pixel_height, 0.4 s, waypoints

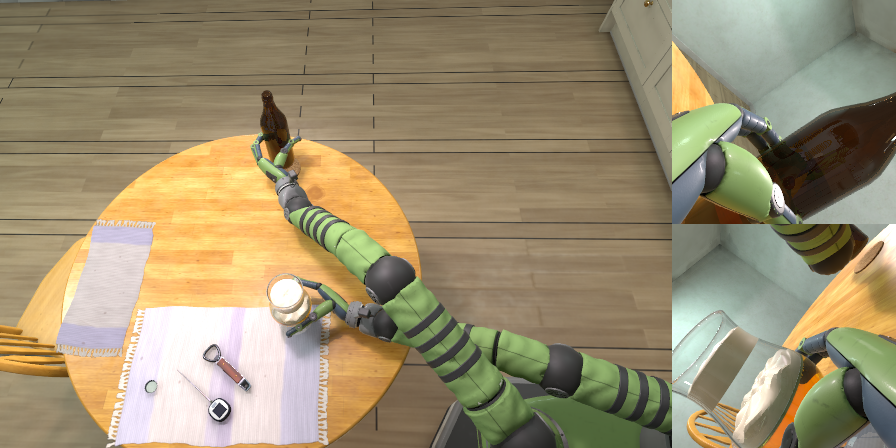R -170 1068 350, -95 3 -31, -31 0 95, 94, tips 14 -11 146, 23 101 144, 6 96 144. L -204 1014 853, 20 2 98, 98 2 -20, 78, tips 13 7 145, 22 -87 144, 5 -87 144. Camera 1152, -4 87 49, 100 5 0

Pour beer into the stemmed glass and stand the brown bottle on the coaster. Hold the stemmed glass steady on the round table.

R286311084500500499485t501510502i499489501m500493499 L281139130500500500485t504472504i499523496m500513497
